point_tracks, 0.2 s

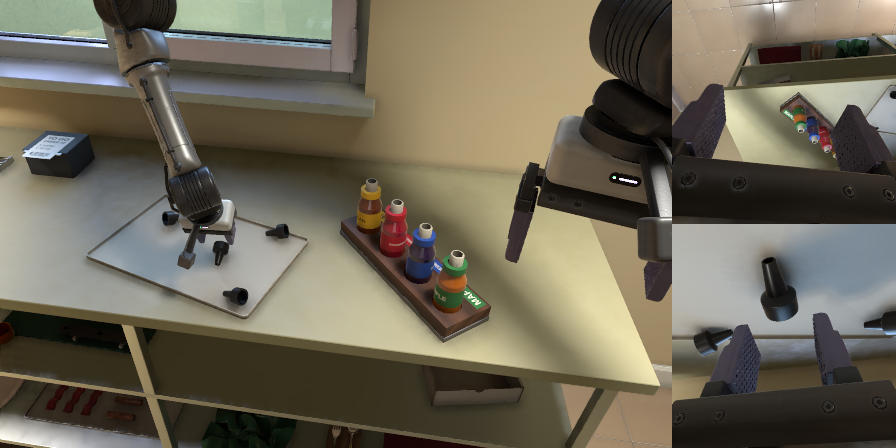R -244 20 1042, 0 44 90, -100 -5 3, 49. L 199 25 407, -2 80 60, -92 -26 31, 94. Base. Camera 718, 2 -80 -60
0: (202.2, 205.1, 0.934)
1: (232.8, 233.6, 1.041)
2: (199.5, 231.7, 1.043)
10: (642.2, 115.7, 0.335)
11: (511.1, 235.4, 0.424)
12: (663.2, 275.0, 0.389)
base: (0.000, 0.000, 0.000)

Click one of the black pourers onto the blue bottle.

0: (203.5, 212.6, 0.944)
1: (233.6, 240.0, 1.051)
2: (200.7, 238.2, 1.053)
10: (642.1, 115.9, 0.335)
11: (511.1, 235.5, 0.425)
12: (663.1, 275.2, 0.390)
